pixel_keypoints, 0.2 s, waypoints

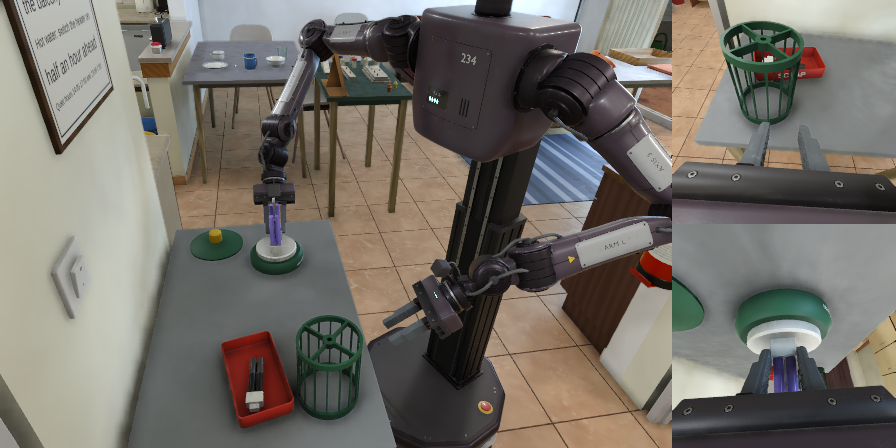R -163 13 1199, 6 98 -19, 99 -4 12, 30. L 109 204 853, -82 53 19, -16 -55 82, 34. Base. Camera 746, 3 -83 -55

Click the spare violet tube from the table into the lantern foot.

R438442500428506499450504501 L610610500552642500559673500 B500500500
